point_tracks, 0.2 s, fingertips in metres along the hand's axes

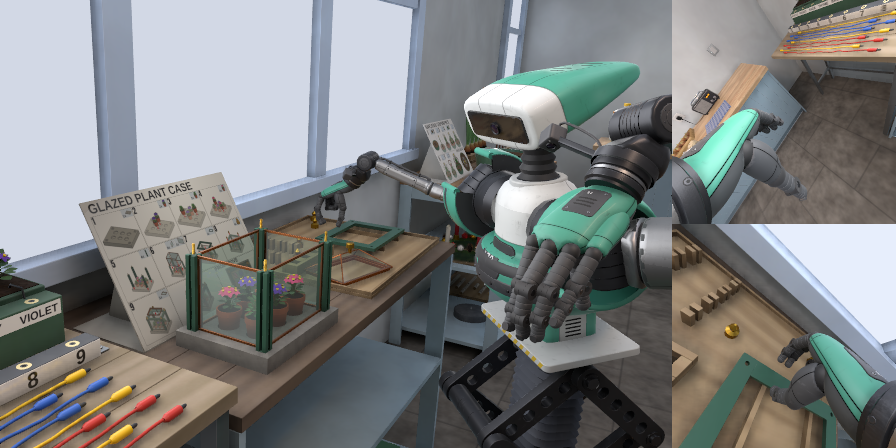R -17 -8 1851, -5 96 26, -90 -16 41, 38, tips 15 20 125, 24 74 125, 6 73 125, -10 40 66, -21 39 59. L 227 91 647, -4 97 26, 81 -12 57, 96, tips 15 12 123, 21 -106 124, 4 -106 125, -13 -107 122, -28 -104 102. Base. Camera 550, 5 -96 -26
0: (331.4, 181.4, 1.819)
1: (338.1, 222.0, 1.839)
2: (320.9, 219.0, 1.863)
3 thumb: (0.015, 0.020, 0.125)
4 index: (0.024, 0.074, 0.125)
5 middle: (0.006, 0.073, 0.125)
6 ring: (-0.010, 0.040, 0.066)
7 little: (-0.021, 0.039, 0.059)
10: (566.0, 198.7, 0.616)
11: (581.8, 299.3, 0.681)
12: (514.6, 321.1, 0.614)
13 thumb: (0.015, 0.012, 0.123)
14 index: (0.021, -0.106, 0.124)
15 middle: (0.004, -0.106, 0.125)
16 ring: (-0.013, -0.107, 0.122)
17 little: (-0.028, -0.104, 0.102)
base: (0.000, 0.000, 0.000)

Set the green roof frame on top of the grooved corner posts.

0: (335.7, 182.3, 1.862)
1: (342.2, 221.9, 1.882)
2: (325.3, 218.9, 1.905)
3 thumb: (0.015, 0.021, 0.125)
5 middle: (0.006, 0.074, 0.125)
10: (565.8, 198.8, 0.616)
11: (581.7, 299.4, 0.680)
12: (514.5, 321.2, 0.614)
